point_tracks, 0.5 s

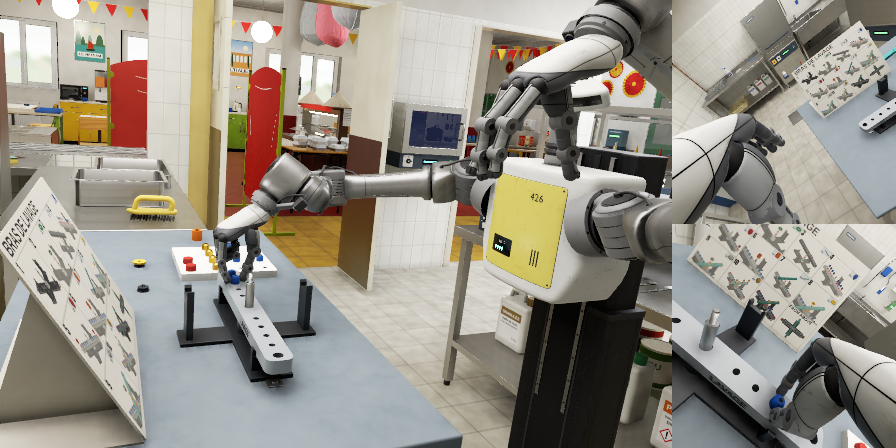R -207 105 1100, -9 97 22, -88 3 -48, 8, tips 16 33 134, 19 66 136, 7 49 68, -11 47 60. L 210 -64 599, -9 97 23, 92 -1 38, 104, tips 9 10 133, 25 -112 135, 7 -113 135, -11 -113 131. Base. Camera 440, 9 -97 -23
0: (236.4, 217.2, 1.073)
1: (240.1, 273.8, 1.107)
2: (227.0, 274.9, 1.094)
3: (0.016, 0.033, 0.134)
4: (0.019, 0.066, 0.136)
5: (0.007, 0.049, 0.068)
6: (-0.011, 0.047, 0.060)
10: (542.8, 53.3, 0.571)
11: (566.3, 167.4, 0.622)
12: (478.5, 163.9, 0.575)
13: (0.009, 0.010, 0.133)
14: (0.025, -0.112, 0.135)
15: (0.007, -0.113, 0.135)
16: (-0.011, -0.113, 0.131)
base: (0.000, 0.000, 0.000)

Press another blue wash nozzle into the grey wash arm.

0: (237.3, 197.4, 1.081)
1: (243.3, 254.1, 1.117)
2: (225.6, 255.2, 1.099)
3: (0.014, 0.027, 0.134)
4: (0.017, 0.074, 0.135)
5: (0.007, 0.048, 0.078)
6: (-0.011, 0.043, 0.070)
10: (542.9, 53.3, 0.571)
11: (566.4, 167.5, 0.622)
12: (478.6, 163.9, 0.575)
